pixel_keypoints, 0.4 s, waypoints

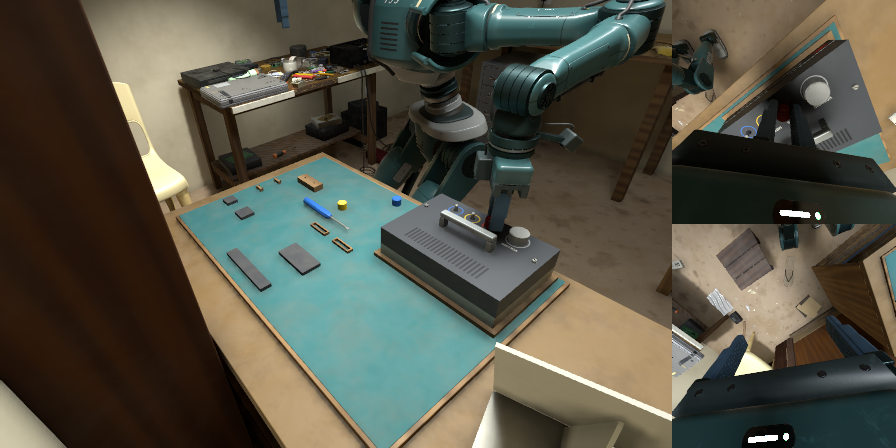R -156 -595 1139, 6 81 58, 24 55 -80, 110. L 263 -9 643, 5 82 57, -20 57 -80, 19. Base. Camera 477, -6 -81 -58

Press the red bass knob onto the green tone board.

R440132498443191498449200498 L672391499660506491655478509 B500500500
